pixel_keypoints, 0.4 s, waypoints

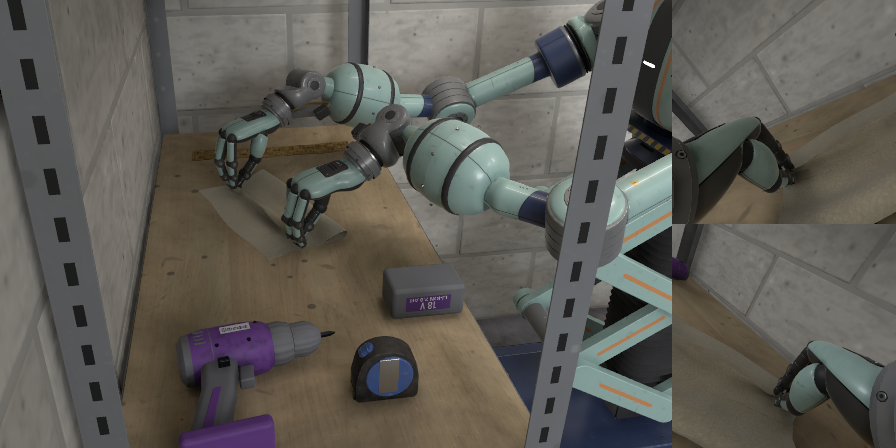R -182 -77 1235, -26 94 23, -81 -7 -58, 0, tips 15 39 124, 22 50 125, 4 48 125, -13 47 122. L -63 13 1065, -34 87 36, 80 7 59, 0, tips 16 -36 125, 21 -49 125, 4 -46 125, -12 -47 122. Camera 534, 0 -88 -47

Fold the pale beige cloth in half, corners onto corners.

R418333503407431503398429503t501511496i499493497m500497499r500500500 L487405500467510500456509500t500487496i499509497m500502499r500500500
